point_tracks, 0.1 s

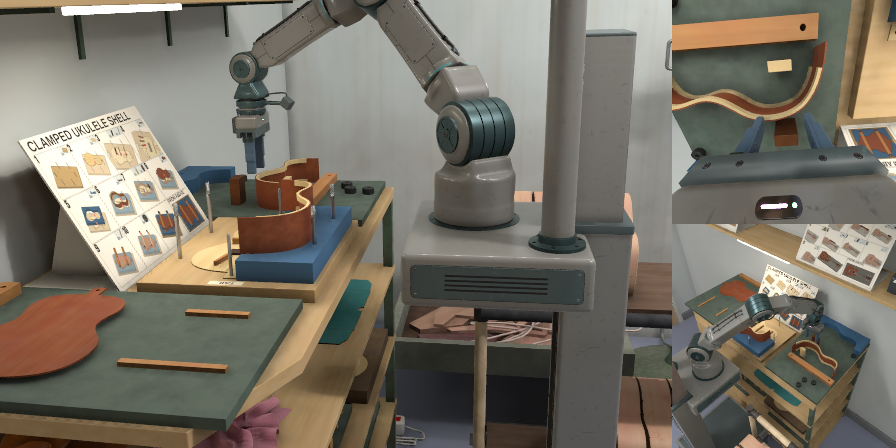R -186 -136 1751, 4 96 28, -19 28 -94, 56. Base. Camera 1346, -4 -96 -28
0: (251.3, 112.7, 1.718)
1: (259.5, 161.2, 1.787)
2: (250.1, 168.0, 1.715)
base: (0.000, 0.000, 0.000)

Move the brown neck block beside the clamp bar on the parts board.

0: (237.1, 115.2, 1.725)
1: (245.8, 163.2, 1.794)
2: (235.9, 170.2, 1.723)
